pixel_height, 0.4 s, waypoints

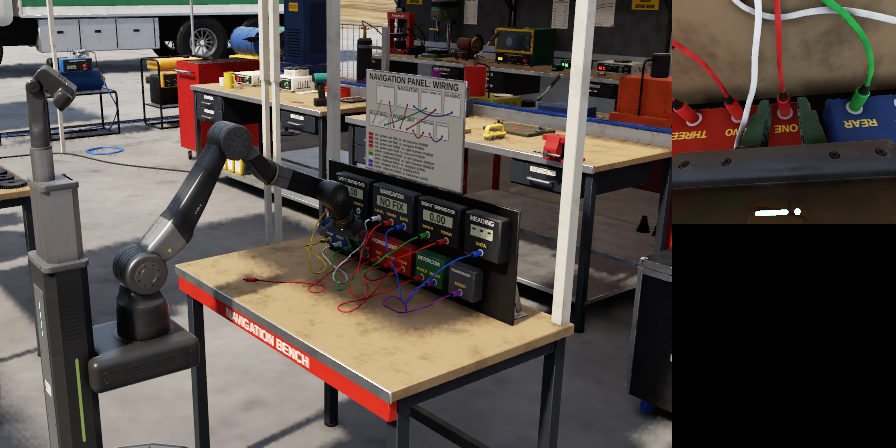R 73 801 2467, 36 89 27, -60 0 80, 28. Base. Camera 878, 0 28 96, 100 0 0

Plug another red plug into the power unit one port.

R340241114500456500500 B500500500
